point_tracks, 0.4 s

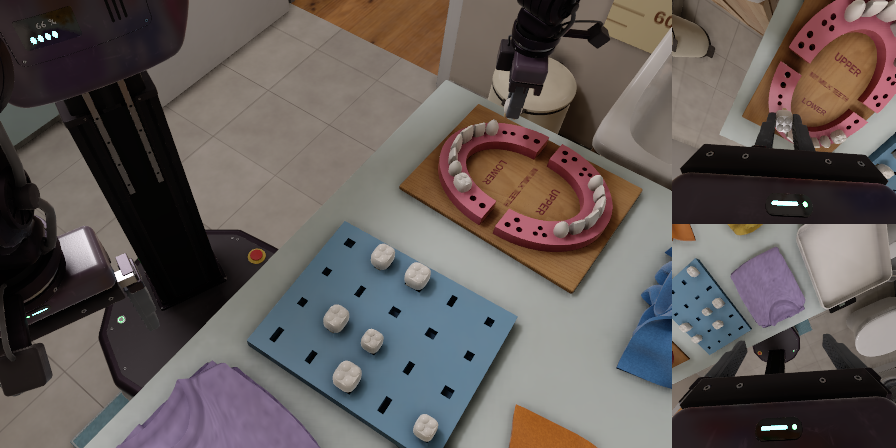R -220 106 536, 2 57 82, -87 41 -27, 110. L 290 -195 1011, 1 57 82, -20 81 -56, 23. Base. Camera 831, -1 -57 -82
0: (19.9, 275.8, 0.438)
1: (151.8, 311.7, 0.554)
2: (4.0, 381.7, 0.519)
10: (531.9, 43.7, 0.912)
11: (512.7, 112.5, 0.999)
12: (513.8, 94.1, 1.023)
base: (0.000, 0.000, 0.000)

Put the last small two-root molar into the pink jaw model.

0: (19.7, 276.7, 0.438)
1: (151.6, 312.4, 0.554)
2: (3.8, 382.5, 0.519)
10: (535.6, 41.2, 0.916)
11: (516.5, 104.8, 1.010)
12: (517.2, 96.3, 1.021)
